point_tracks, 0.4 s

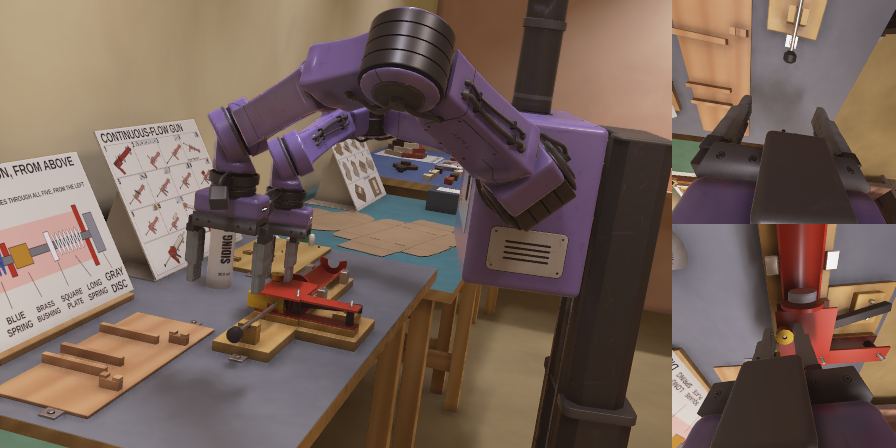R -104 86 1525, -12 97 21, 98 15 -15, 29. L -156 76 1218, -11 97 22, 95 17 -25, 87. Base. Camera 492, 12 -97 -21
0: (283.7, 205.6, 1.500)
1: (263.3, 269.3, 1.529)
2: (289.9, 273.7, 1.522)
10: (231.8, 193.7, 1.191)
11: (260.0, 283.5, 1.204)
12: (190.2, 269.7, 1.231)
base: (0.000, 0.000, 0.000)

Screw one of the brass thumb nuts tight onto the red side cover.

0: (283.5, 205.8, 1.500)
1: (265.8, 270.0, 1.528)
2: (287.2, 273.4, 1.523)
10: (231.8, 193.6, 1.191)
11: (259.9, 283.4, 1.204)
12: (190.2, 269.6, 1.231)
